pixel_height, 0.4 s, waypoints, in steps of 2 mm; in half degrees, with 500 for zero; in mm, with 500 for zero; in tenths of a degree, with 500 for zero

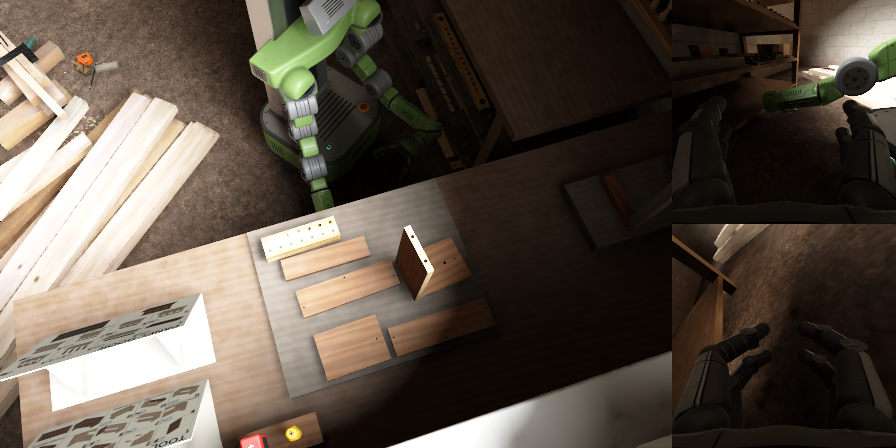R -259 2125 698, -84 48 -24, 9 58 81, 30, tips 18 -23 146, 18 23 146, -18 23 147, -18 -23 146. L 172 1877 1023, -75 4 -66, -66 2 75, 126, tips 18 74 147, 18 -73 147, -18 -74 147, -18 74 146. Base. Camera 2208, -2 92 38, 100 2 0

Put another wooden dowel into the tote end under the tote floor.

R285262042462555463500t500500500i500500500m500501500r500499500 L387166166500500500500t500500500i500501500m500501500r500500500 B500500500
